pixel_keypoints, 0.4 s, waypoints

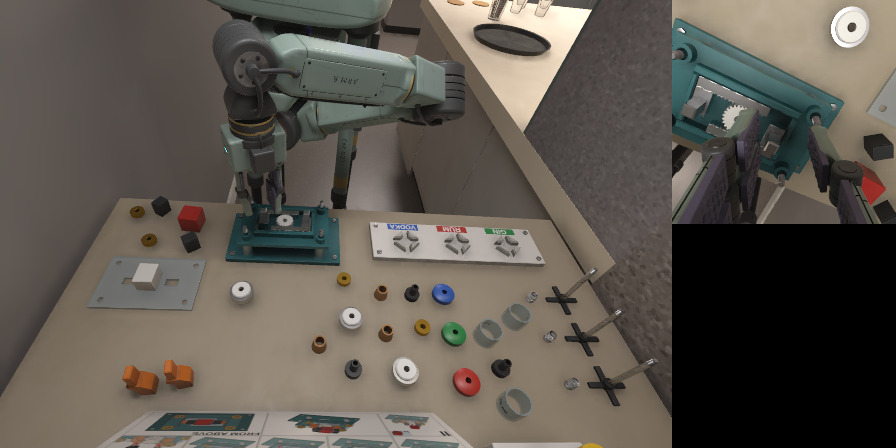R -133 -39 601, -9 67 73, -89 29 -37, 35. Base. Camera 571, 9 -68 -73

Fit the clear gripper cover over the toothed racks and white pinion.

R339408443371478469342513430 B500500500
